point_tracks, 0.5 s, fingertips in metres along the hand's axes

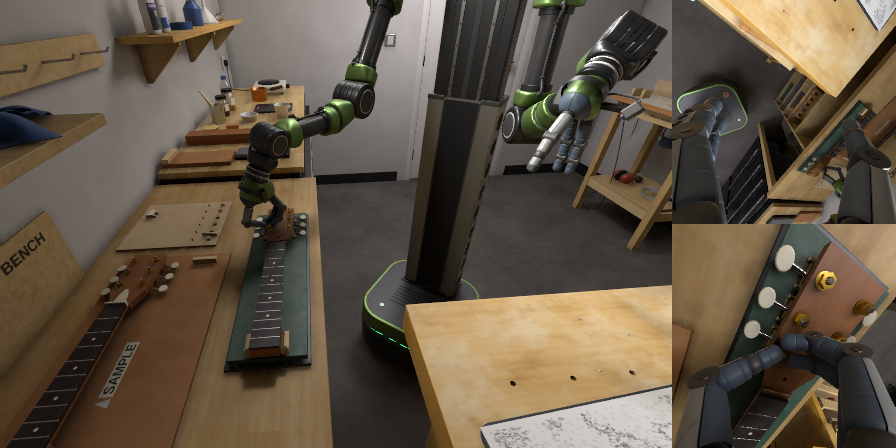R -185 5 902, 13 77 62, 77 -48 43, 1, tips 0 -11 129, 12 6 131, -12 10 131. L 402 -111 615, -22 89 40, -78 8 -62, 126, tips 0 75 145, 12 -74 147, -12 -74 147. Base. Camera 557, -2 -83 -56
0: (255.1, 188.2, 0.827)
1: (264.1, 226.8, 0.897)
2: (270.8, 223.0, 0.906)
3 thumb: (0.000, -0.011, 0.129)
4 index: (0.012, 0.006, 0.131)
5 middle: (-0.012, 0.010, 0.131)
10: (583.2, 96.7, 0.568)
11: (534.0, 162.6, 0.570)
12: (563.8, 164.8, 0.661)
13 thumb: (0.000, 0.075, 0.145)
14 index: (0.012, -0.074, 0.147)
15 middle: (-0.012, -0.074, 0.147)
base: (0.000, 0.000, 0.000)

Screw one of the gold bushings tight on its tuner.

0: (258.1, 185.5, 0.841)
1: (266.9, 224.8, 0.906)
2: (273.1, 225.2, 0.899)
3 thumb: (0.000, -0.005, 0.127)
4 index: (0.012, 0.005, 0.129)
5 middle: (-0.012, 0.006, 0.129)
10: (583.2, 96.7, 0.568)
11: (534.0, 162.6, 0.570)
12: (563.8, 164.7, 0.661)
